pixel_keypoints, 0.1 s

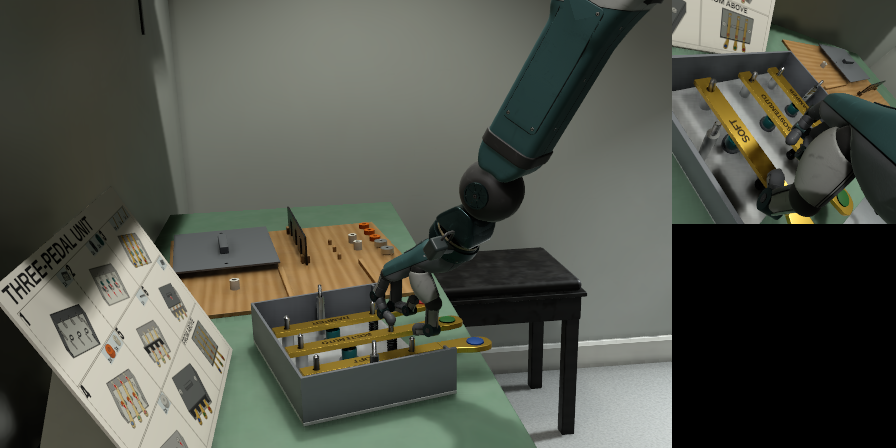R 91 145 1002, -4 98 19, -65 -17 74, 21, tips 17 22 106, 17 72 107, 6 43 74. Base. Camera 1261, -4 -96 -27

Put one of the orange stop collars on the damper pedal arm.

R566522491581657498553646498t500500500i500500500m500500500 B500500500
